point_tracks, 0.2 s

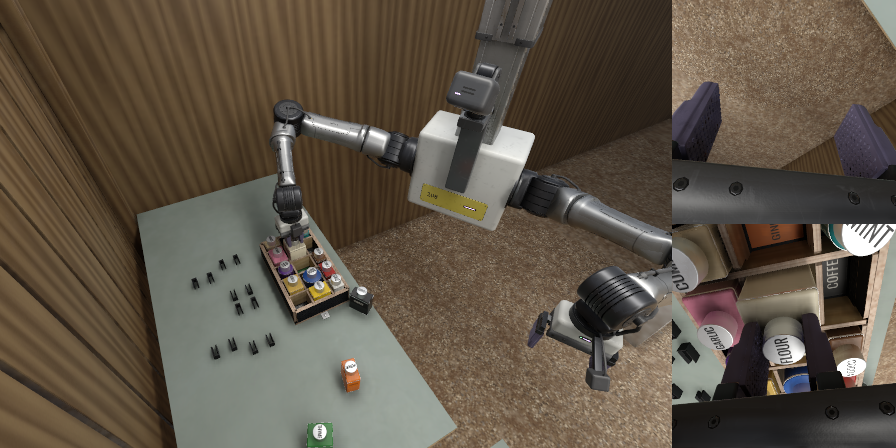R -139 50 1150, 0 71 70, 89 -32 33, 30. L 428 237 657, 0 72 70, -86 -36 37, 94. Camera 961, 0 -72 -70
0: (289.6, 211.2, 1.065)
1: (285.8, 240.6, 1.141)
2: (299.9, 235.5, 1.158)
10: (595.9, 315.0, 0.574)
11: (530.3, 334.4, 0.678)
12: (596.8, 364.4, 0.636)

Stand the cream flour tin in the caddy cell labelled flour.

0: (290.2, 216.0, 1.079)
1: (290.6, 243.2, 1.160)
2: (296.1, 241.2, 1.167)
10: (596.1, 314.9, 0.573)
11: (530.4, 334.4, 0.678)
12: (596.9, 364.2, 0.636)
